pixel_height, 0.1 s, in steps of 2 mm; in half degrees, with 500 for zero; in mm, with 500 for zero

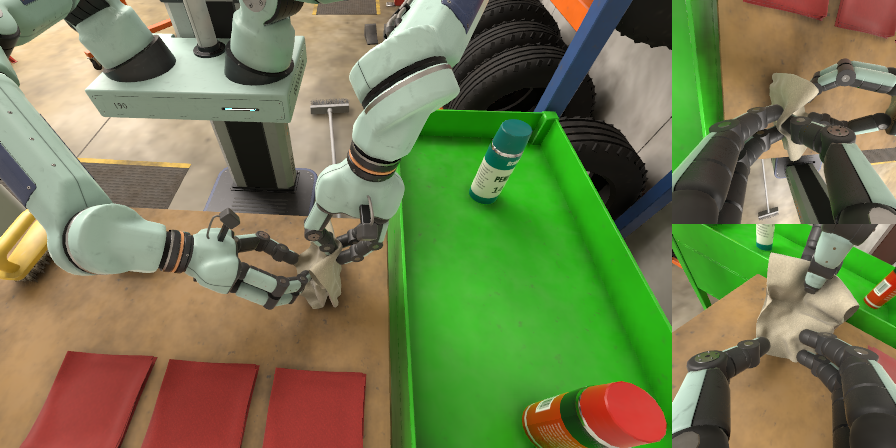R -86 500 277, 77 61 18, 35 -18 -92, 36, tips 0 -30 177, 15 29 178, -15 28 178. L -7 437 282, -24 97 -2, -97 -24 -9, 0, tips 0 7 177, 15 -9 178, -15 -9 178. Camera 1345, -2 80 60, 100 2 0

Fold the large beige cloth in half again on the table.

R301270417500501500501t500500500i500499500m500500500 Lt500471483i500522489m500522489
